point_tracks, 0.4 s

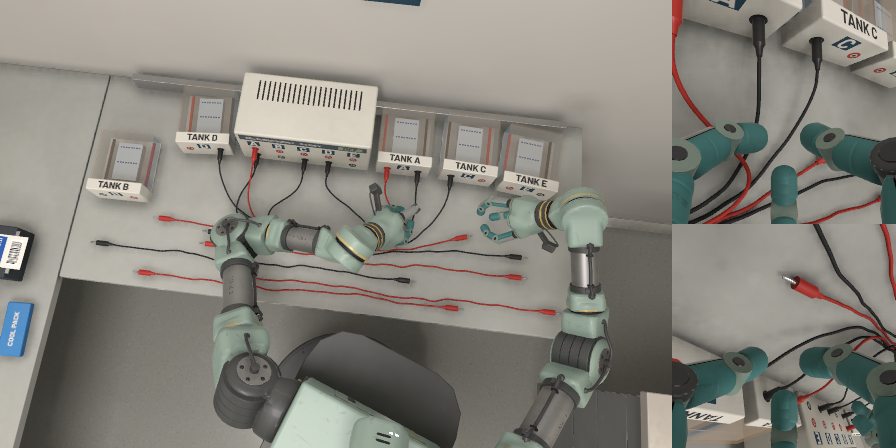R 348 -12 1178, -50 4 86, -84 22 -50, 25, tips 0 -21 147, 17 10 146, -18 11 147. L 165 -20 1181, 58 -29 76, 60 -48 -64, 25, tips 0 21 147, 18 -10 146, -18 -10 147. Base. Camera 1242, 0 -25 -97
0: (530.6, 215.1, 1.075)
1: (493.8, 215.8, 1.189)
2: (480.1, 220.1, 1.167)
3: (0.000, -0.021, 0.147)
4: (0.017, 0.010, 0.146)
5: (-0.018, 0.011, 0.147)
10: (380.0, 230.0, 1.090)
11: (413.6, 209.3, 1.167)
12: (400.1, 219.0, 1.195)
13: (0.000, 0.021, 0.147)
14: (0.018, -0.010, 0.146)
15: (-0.018, -0.010, 0.147)
base: (0.000, 0.000, 0.000)

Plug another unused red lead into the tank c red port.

0: (532.5, 223.3, 1.112)
1: (492.0, 218.5, 1.221)
2: (481.3, 228.3, 1.198)
4: (0.018, 0.010, 0.146)
10: (412.5, 233.8, 1.113)
11: (448.8, 226.7, 1.188)
12: (433.0, 233.7, 1.217)
14: (0.018, -0.010, 0.147)
15: (-0.019, -0.011, 0.147)
